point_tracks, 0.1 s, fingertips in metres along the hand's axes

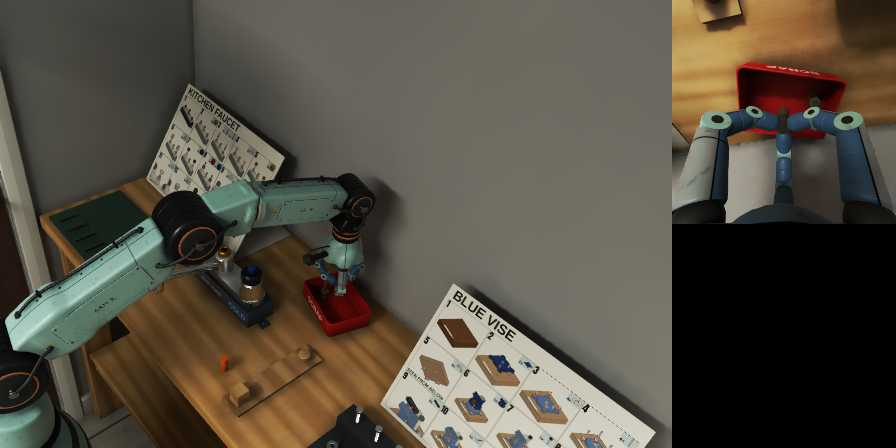R 4 138 1466, -11 77 63, -6 -64 77, 10, tips 0 -14 132, 11 6 132, -11 6 132. Base. Camera 1125, 11 -77 -63
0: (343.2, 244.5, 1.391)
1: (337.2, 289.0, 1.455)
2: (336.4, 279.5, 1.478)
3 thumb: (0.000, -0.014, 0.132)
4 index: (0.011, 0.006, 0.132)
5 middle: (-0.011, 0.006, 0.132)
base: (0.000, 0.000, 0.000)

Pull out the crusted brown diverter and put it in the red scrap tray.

0: (343.2, 245.9, 1.393)
1: (337.2, 288.7, 1.461)
2: (336.7, 282.4, 1.477)
3 thumb: (0.000, -0.013, 0.131)
4 index: (0.007, 0.004, 0.130)
5 middle: (-0.006, 0.004, 0.130)
